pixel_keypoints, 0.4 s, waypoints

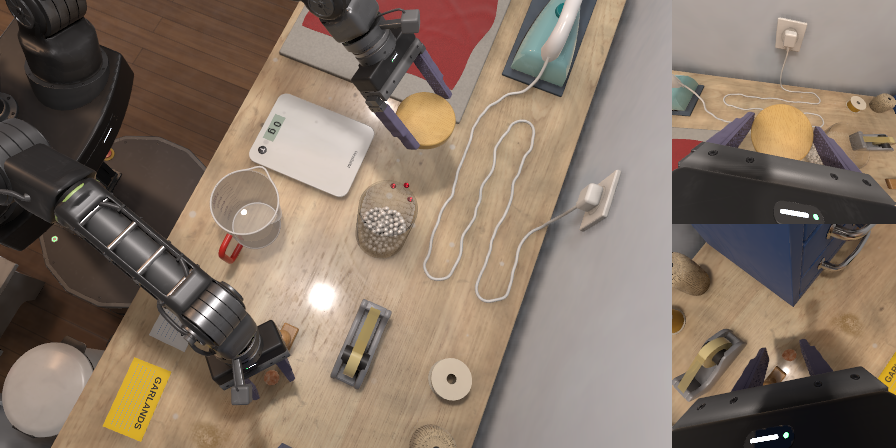R -109 263 889, 18 57 80, -89 44 -11, 54. L 149 -177 880, 60 56 57, -53 81 -24, 98. Camera 1015, 0 -29 -96

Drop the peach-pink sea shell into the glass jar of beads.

R416687498452712503409731506 L550259500572376501604302498
